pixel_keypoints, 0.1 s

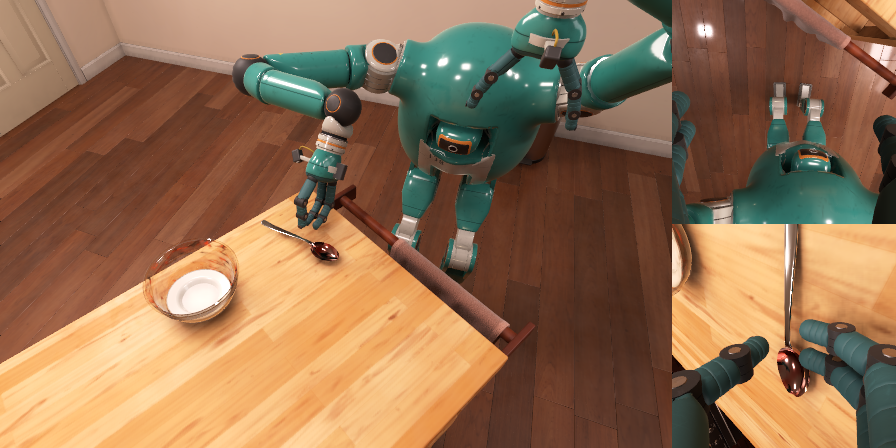R -57 -7 845, -30 93 21, 46 -5 89, 21, tips 0 -20 145, 12 19 146, -12 18 146. L 291 -181 644, 2 66 75, -94 -25 25, 126, tips 0 75 145, 12 -74 147, -12 -74 147. Camera 1593, -2 -66 -75

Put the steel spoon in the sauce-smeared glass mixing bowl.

R488425504465508508474507501t500500500i500500500m500500500 L712211500
